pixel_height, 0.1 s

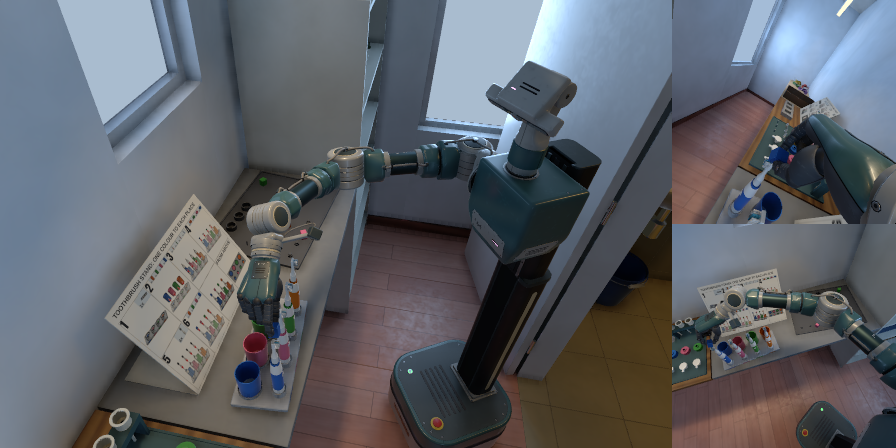R -111 744 519, 9 92 -38, -16 -36 -92, 4, tips 16 34 124, 16 62 125, 6 45 63, -10 43 56, -22 42 51. Base. Camera 1002, 2 66 75, 100 -2 0

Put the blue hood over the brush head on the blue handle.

R271327253499500501496t502518493i502482493m500500500r500499500l501500500 B500500500
